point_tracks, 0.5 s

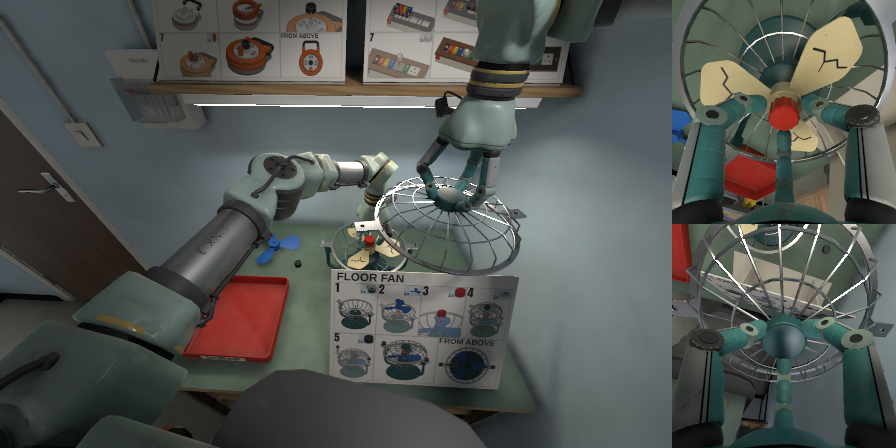R 196 -50 381, 1 76 66, 96 18 -22, 41, tips 0 -28 146, 25 14 145, -25 14 146. L 106 49 712, 0 76 66, 95 21 -25, 43, tips 0 29 146, 25 -15 147, -25 -14 146. Base. Head 13 41. Camera 1542, 0 -75 -66
0: (479.8, 118.6, 0.302)
1: (431.5, 190.8, 0.387)
2: (469.9, 196.2, 0.374)
3: (0.000, -0.028, 0.146)
4: (0.025, 0.014, 0.145)
5: (-0.025, 0.014, 0.146)
10: (372.6, 208.1, 0.633)
11: (378.2, 240.5, 0.704)
12: (358.9, 236.0, 0.720)
13: (0.000, 0.029, 0.146)
14: (0.025, -0.015, 0.147)
15: (-0.025, -0.014, 0.146)
base: (0.000, 0.000, 0.000)
head: (0.223, 0.711)

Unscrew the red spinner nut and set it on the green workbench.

0: (479.9, 118.1, 0.301)
1: (436.1, 191.2, 0.385)
2: (465.1, 195.3, 0.375)
3: (0.000, -0.001, 0.133)
4: (-0.010, -0.006, 0.123)
5: (0.010, -0.007, 0.122)
10: (372.5, 208.1, 0.634)
11: (369.1, 245.4, 0.689)
12: (367.7, 231.5, 0.736)
13: (0.000, 0.030, 0.146)
14: (0.025, -0.014, 0.146)
15: (-0.026, -0.015, 0.146)
head: (0.221, 0.710)
